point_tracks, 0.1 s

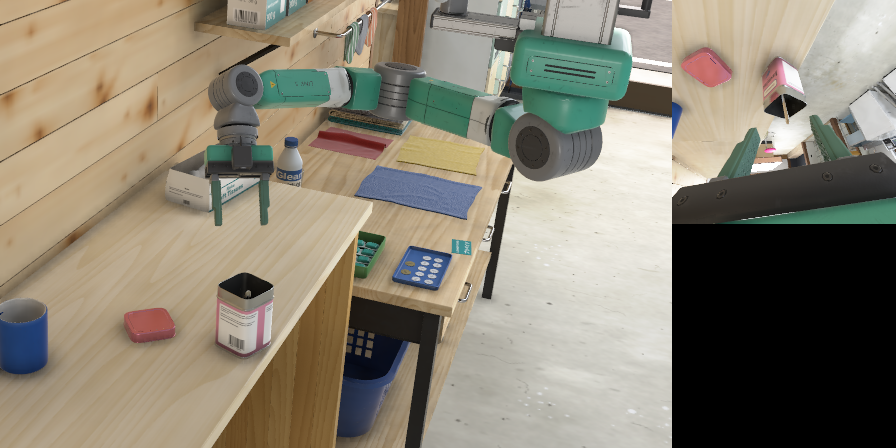R -158 -10 1676, 6 98 -18, 97 -2 24, 66. Base. Camera 919, 9 -90 -43
0: (237.2, 147.5, 1.697)
1: (214.8, 217.4, 1.665)
2: (265.6, 216.6, 1.686)
base: (0.000, 0.000, 0.000)

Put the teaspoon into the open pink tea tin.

0: (236.9, 146.3, 1.697)
1: (214.6, 216.2, 1.665)
2: (265.4, 215.3, 1.686)
